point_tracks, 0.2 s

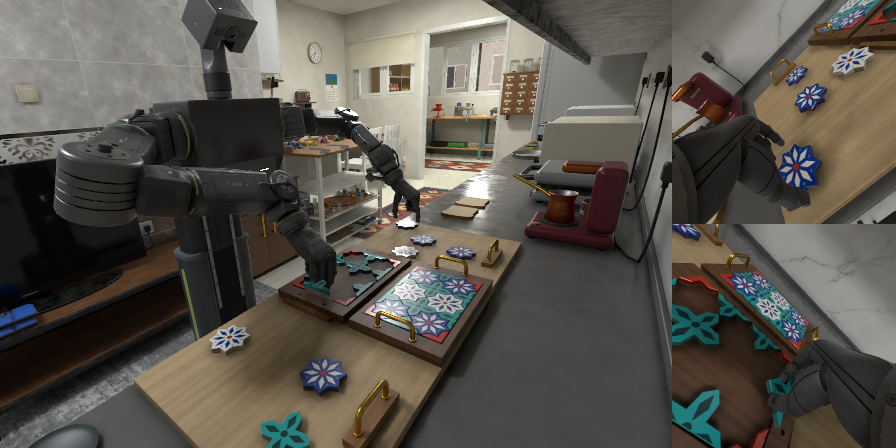R -28 117 680, 4 94 33, 79 17 -59, 8, tips 13 24 105, 13 53 106, 5 37 59, -8 34 52, -18 33 47. L 219 -22 1047, 6 94 33, -77 -17 62, 43, tips 12 -1 105, 13 -77 106, 5 -37 62, -8 -34 55, -18 -33 50. Base. Camera 1294, -5 -94 -34
0: (317.4, 225.0, 0.640)
1: (315.7, 279.3, 0.688)
2: (326.5, 283.1, 0.671)
3: (0.013, 0.024, 0.105)
4: (0.013, 0.053, 0.106)
5: (0.005, 0.037, 0.059)
6: (-0.008, 0.034, 0.052)
7: (-0.018, 0.033, 0.047)
10: (406.1, 177.8, 1.008)
11: (396.7, 214.5, 1.066)
12: (415.1, 217.6, 1.027)
13: (0.012, -0.001, 0.105)
14: (0.013, -0.077, 0.106)
15: (0.005, -0.037, 0.062)
16: (-0.008, -0.034, 0.055)
17: (-0.018, -0.033, 0.050)
base: (0.000, 0.000, 0.000)

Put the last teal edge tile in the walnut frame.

0: (318.9, 228.7, 0.643)
1: (318.3, 283.4, 0.687)
2: (325.9, 286.2, 0.676)
3: (0.013, 0.027, 0.104)
4: (0.013, 0.049, 0.105)
5: (0.005, 0.037, 0.058)
7: (-0.018, 0.033, 0.048)
10: (406.0, 181.1, 1.011)
11: (396.6, 217.5, 1.070)
12: (414.9, 220.7, 1.031)
13: (0.013, -0.001, 0.105)
15: (0.005, -0.036, 0.062)
17: (-0.018, -0.033, 0.049)
